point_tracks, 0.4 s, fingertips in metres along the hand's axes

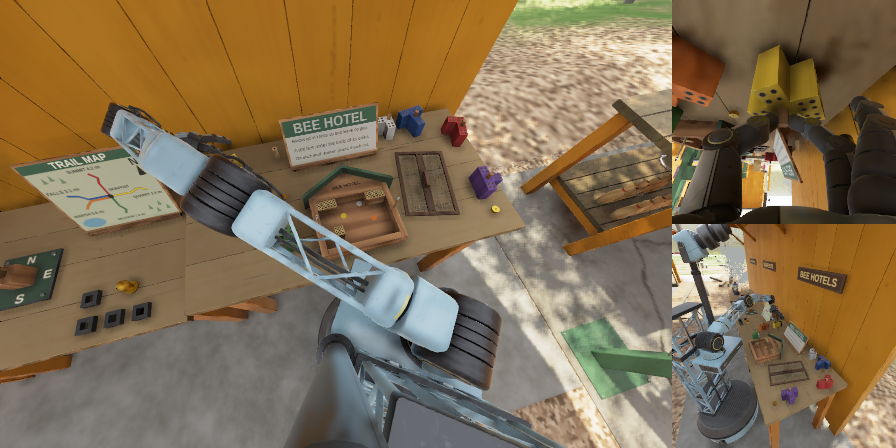R -404 -216 820, 54 16 82, -32 -86 38, 9, tips 0 -18 174, 30 96 176, 0 14 176, -30 95 176. Base. Camera 758, 0 -41 -91
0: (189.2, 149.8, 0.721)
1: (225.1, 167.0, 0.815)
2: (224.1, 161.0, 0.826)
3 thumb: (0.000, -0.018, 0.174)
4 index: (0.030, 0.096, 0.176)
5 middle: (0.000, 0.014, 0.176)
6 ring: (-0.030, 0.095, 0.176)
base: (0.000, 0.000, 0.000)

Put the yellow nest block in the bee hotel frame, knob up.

0: (189.9, 147.1, 0.713)
1: (225.9, 164.6, 0.807)
2: (225.4, 160.3, 0.815)
3 thumb: (0.000, 0.004, 0.164)
5 middle: (0.000, -0.019, 0.158)
